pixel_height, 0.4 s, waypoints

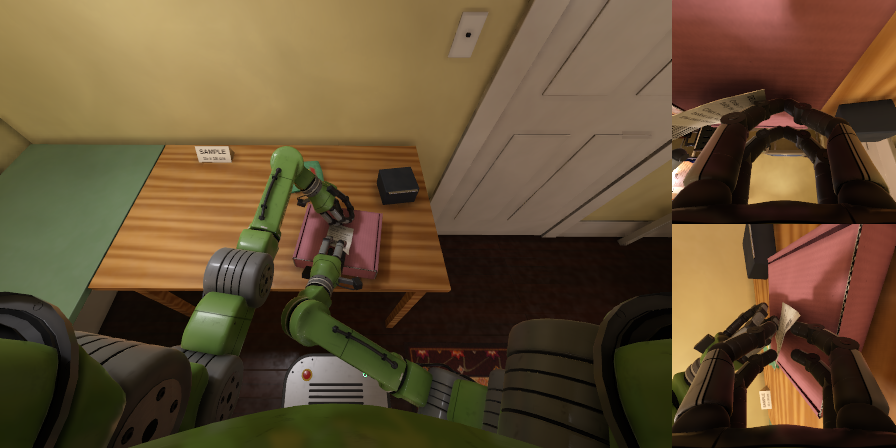R 2 624 322, 24 46 85, -4 88 -47, 15, tips 19 -16 146, 18 15 146, -18 16 147, -18 -16 147. L 32 650 442, 61 79 -10, 16 0 99, 0, tips 18 5 145, 18 -4 145, -18 -5 144, -18 4 145. Base. Head 0 57. Camera 740, 0 84 54, 100 0 0

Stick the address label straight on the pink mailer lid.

R336249117500498500501t500500500i500500500m500499499r500500500 L345217087500500501500t500475484i500537473m500535476r500465475 B500500500 E500500
